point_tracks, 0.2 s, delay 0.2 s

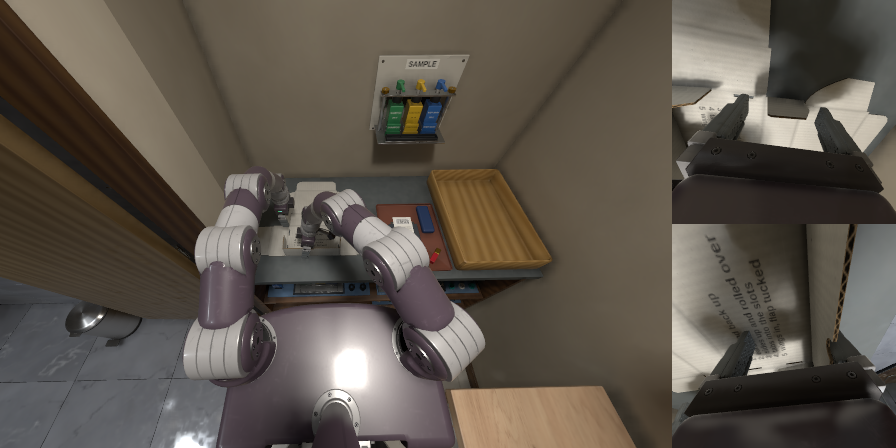R -126 91 948, -21 54 81, -1 83 -56, 88. L -216 -42 987, -1 46 89, 0 -89 46, 94. Base. Camera 1707, 0 -55 -83
0: (308.3, 229.8, 0.850)
1: (306.2, 233.6, 0.978)
2: (304.0, 256.2, 0.918)
10: (280.3, 198.3, 0.880)
11: (287.2, 202.4, 1.013)
12: (284.6, 224.9, 0.961)
base: (0.000, 0.000, 0.000)

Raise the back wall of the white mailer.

0: (308.6, 230.1, 0.856)
1: (306.4, 234.5, 0.983)
2: (304.3, 256.8, 0.921)
10: (280.8, 199.6, 0.887)
11: (287.7, 203.5, 1.020)
12: (285.1, 225.9, 0.968)
